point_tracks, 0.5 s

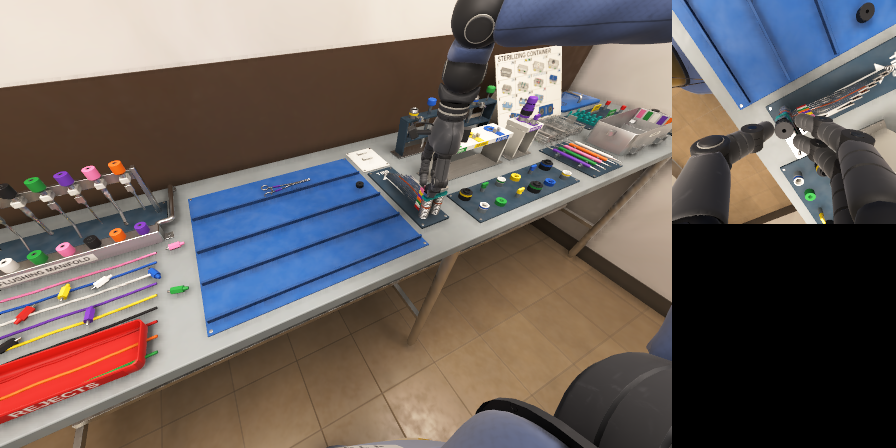R 247 -103 698, 1 71 70, 11 -70 71, 25, tips 0 -25 177, 15 23 178, -15 23 178. Base. Head -14 44. Camera 537, 0 -71 -70
0: (442.8, 140.1, 0.614)
1: (431.6, 188.4, 0.682)
2: (429.1, 178.1, 0.714)
3: (0.000, -0.025, 0.177)
4: (0.015, 0.023, 0.178)
5: (-0.015, 0.023, 0.178)
base: (0.000, 0.000, 0.000)
head: (-0.246, 0.770)

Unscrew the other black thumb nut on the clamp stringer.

0: (443.0, 140.1, 0.614)
1: (431.2, 187.4, 0.685)
2: (428.9, 179.0, 0.711)
3: (0.000, -0.020, 0.177)
4: (0.015, 0.018, 0.178)
5: (-0.015, 0.019, 0.178)
head: (-0.244, 0.771)
